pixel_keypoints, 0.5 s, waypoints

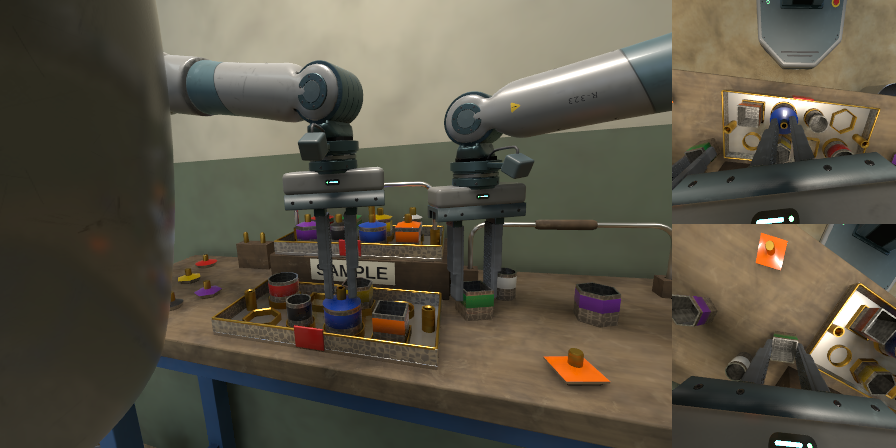R 218 105 499, 7 98 19, -100 7 -2, 41. L 7 91 449, 6 98 20, -99 5 9, 21. Camera 256, -6 -98 -20

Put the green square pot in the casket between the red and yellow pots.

R632466494637579493623579496 L492444500482571500514569498
